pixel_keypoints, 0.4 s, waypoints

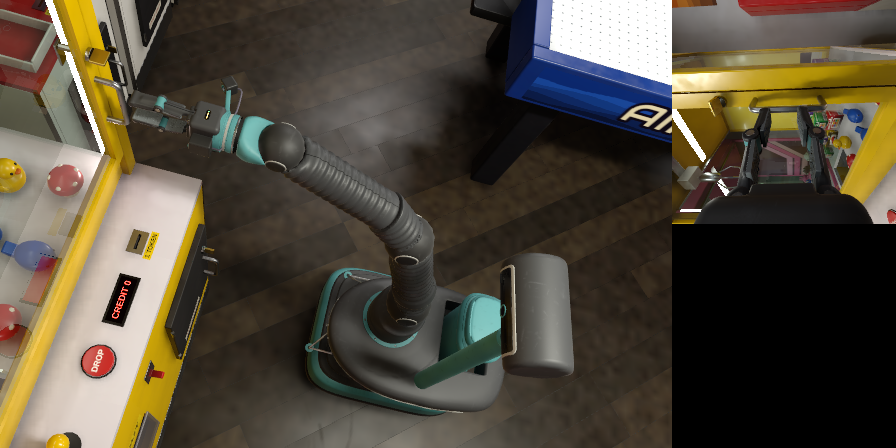R -315 -187 966, -96 -26 -8, -18 39 90, 34. Camera 2012, 17 -39 -91

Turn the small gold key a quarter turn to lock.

R378304402297253398301286404
